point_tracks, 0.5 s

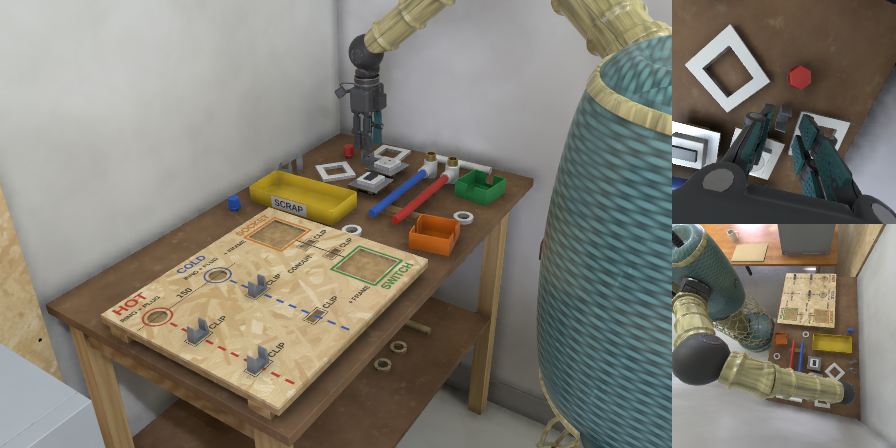R 83 -220 1716, 4 86 51, 57 -44 69, 34. Base. Camera 739, -3 -87 -50
0: (366.1, 94.8, 1.655)
1: (361.3, 142.5, 1.697)
2: (372.5, 135.3, 1.734)
base: (0.000, 0.000, 0.000)

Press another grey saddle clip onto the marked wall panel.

0: (365.5, 109.3, 1.673)
1: (360.0, 156.0, 1.716)
2: (372.0, 148.8, 1.752)
